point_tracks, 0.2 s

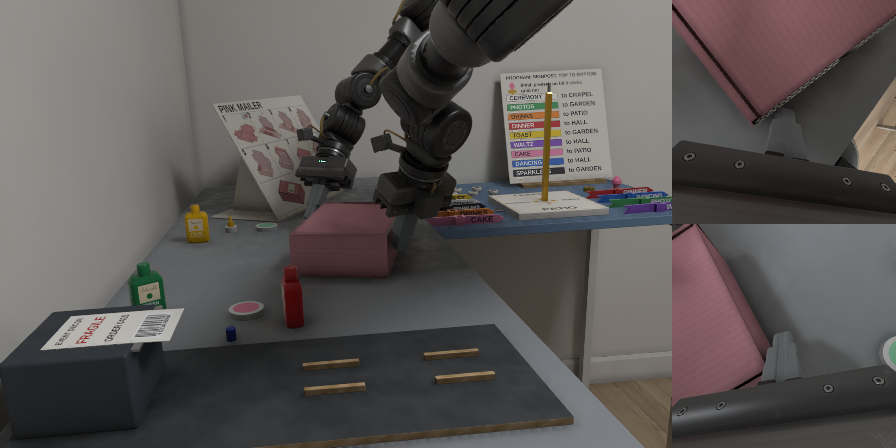R -48 -18 1114, -30 89 -34, -85 -9 52, 0. L 100 26 896, -17 78 60, 88 -16 45, 0. Base. Camera 305, -5 -97 -25
0: (328.9, 161.0, 1.155)
1: (314.4, 214.0, 1.109)
2: (305.9, 213.2, 1.119)
10: (418.3, 176.1, 0.824)
11: (404.1, 238.7, 0.900)
12: (393.6, 240.9, 0.891)
base: (0.000, 0.000, 0.000)

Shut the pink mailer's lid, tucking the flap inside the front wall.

0: (330.2, 155.5, 1.158)
1: (316.1, 208.2, 1.111)
2: (307.5, 207.5, 1.122)
10: (418.1, 170.0, 0.815)
11: (403.8, 233.7, 0.892)
12: (393.1, 235.9, 0.883)
